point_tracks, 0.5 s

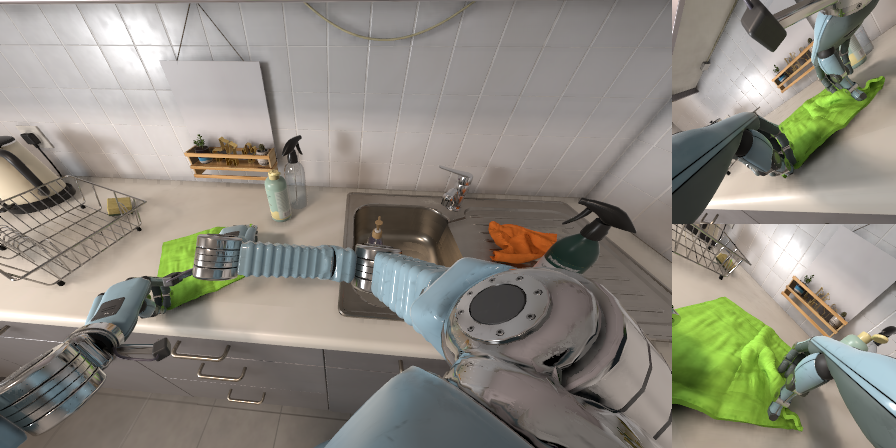R -257 91 600, 0 75 66, -30 -64 71, 61, tips 16 50 128, 25 128 127, 7 128 127, -11 129 122, -28 131 106. L -389 178 497, -8 62 78, 37 75 -55, 0, tips 16 -79 126, 25 -88 127, 7 -90 127, -11 -90 122, -28 -93 106. Camera 480, 0 -76 -65
0: (224.6, 223.8, 0.520)
1: (239.0, 269.0, 0.571)
2: (239.2, 246.4, 0.629)
3: (0.016, 0.050, 0.128)
4: (0.025, 0.128, 0.127)
5: (0.007, 0.128, 0.127)
6: (-0.011, 0.129, 0.122)
7: (-0.028, 0.131, 0.106)
10: (124.3, 280.8, 0.403)
11: (159.4, 307.7, 0.491)
12: (160.0, 299.2, 0.502)
13: (0.016, -0.079, 0.126)
14: (0.025, -0.088, 0.127)
15: (0.007, -0.090, 0.127)
16: (-0.011, -0.090, 0.122)
17: (-0.028, -0.093, 0.106)

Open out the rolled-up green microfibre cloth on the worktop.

0: (225.3, 224.8, 0.526)
1: (239.3, 271.7, 0.571)
2: (239.6, 245.8, 0.639)
3: (0.016, 0.041, 0.128)
4: (0.025, 0.135, 0.127)
5: (0.007, 0.134, 0.127)
6: (-0.011, 0.135, 0.122)
7: (-0.028, 0.137, 0.106)
13: (0.017, -0.090, 0.121)
14: (0.022, -0.081, 0.124)
15: (0.006, -0.085, 0.125)
